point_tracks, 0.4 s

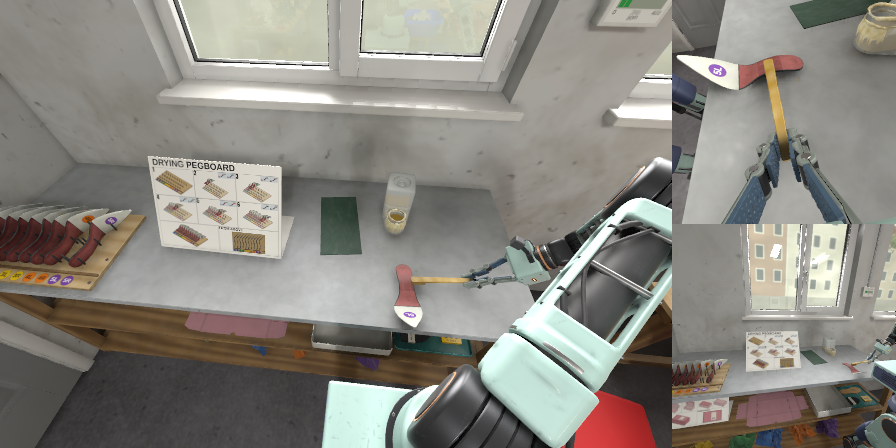R 394 165 806, -66 42 62, 4 -80 59, 13. Base. Head 6 49. Camera 762, 0 -66 -75
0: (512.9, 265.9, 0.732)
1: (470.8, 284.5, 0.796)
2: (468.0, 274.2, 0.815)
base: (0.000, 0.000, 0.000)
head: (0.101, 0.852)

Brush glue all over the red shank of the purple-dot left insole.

0: (492.1, 264.5, 0.732)
1: (451.6, 282.6, 0.798)
2: (449.5, 273.5, 0.815)
head: (0.098, 0.850)
